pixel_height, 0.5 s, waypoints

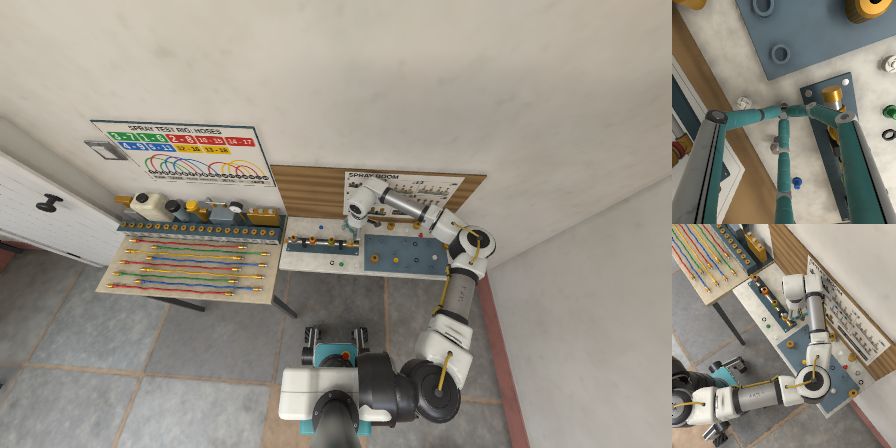R 84 949 466, 0 100 9, -81 6 -59, 8, tips 0 -11 200, 9 5 200, -9 5 200. Base. Camera 979, 0 88 47, 100 0 0

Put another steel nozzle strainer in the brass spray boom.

R351226099500500500492t500504499i495497498m505497498 B500499500
